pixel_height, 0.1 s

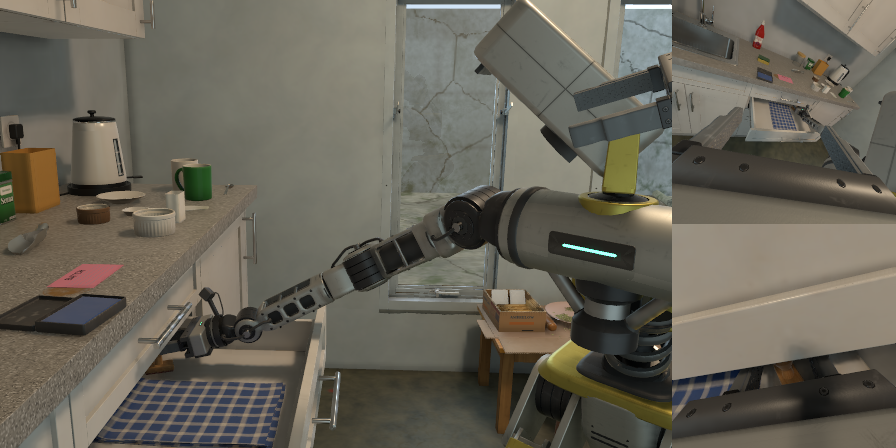R -385 552 1228, -97 23 3, 2 -1 100, 54. L 250 28 615, -85 32 42, 36 -24 90, 110. Camera 613, 0 22 97, 100 -1 0

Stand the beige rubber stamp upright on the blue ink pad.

R155344060499500501500 L585114585
